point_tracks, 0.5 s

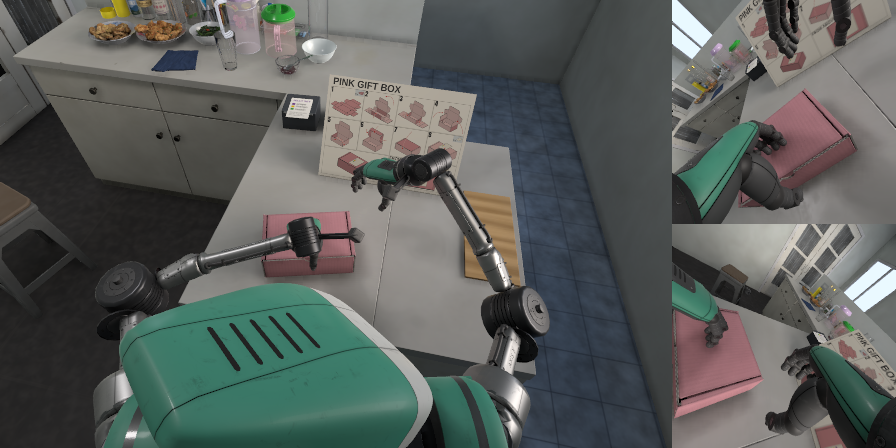R 82 -67 982, -13 55 82, -72 -62 31, 65, tips 15 7 124, 21 87 125, 4 87 125, -12 87 121, -27 90 109. L -57 67 964, -3 63 77, 7 77 -63, 67, tips 15 -7 125, 21 -89 126, 4 -90 125, -13 -89 122, -27 -90 109. Base. Camera 1672, 2 -64 -76
0: (378.9, 162.7, 0.883)
1: (381.3, 206.4, 0.969)
2: (355.8, 185.6, 0.995)
3: (0.015, 0.007, 0.124)
4: (0.021, 0.087, 0.125)
5: (0.004, 0.087, 0.125)
6: (-0.012, 0.087, 0.121)
7: (-0.027, 0.090, 0.109)
10: (310.7, 218.6, 0.872)
11: (312.3, 265.7, 0.937)
12: (311.0, 236.2, 0.992)
13: (0.015, -0.007, 0.125)
14: (0.021, -0.089, 0.126)
15: (0.004, -0.090, 0.125)
16: (-0.013, -0.089, 0.122)
17: (-0.027, -0.090, 0.109)
base: (0.000, 0.000, 0.000)

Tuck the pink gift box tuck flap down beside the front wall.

0: (379.0, 162.6, 0.884)
1: (381.3, 206.2, 0.969)
2: (355.8, 185.5, 0.995)
7: (-0.027, 0.089, 0.109)
10: (310.6, 221.8, 0.872)
11: (312.2, 269.2, 0.936)
12: (310.8, 238.8, 0.993)
13: (0.015, -0.004, 0.124)
14: (0.021, -0.090, 0.125)
15: (0.004, -0.088, 0.125)
17: (-0.028, -0.092, 0.108)
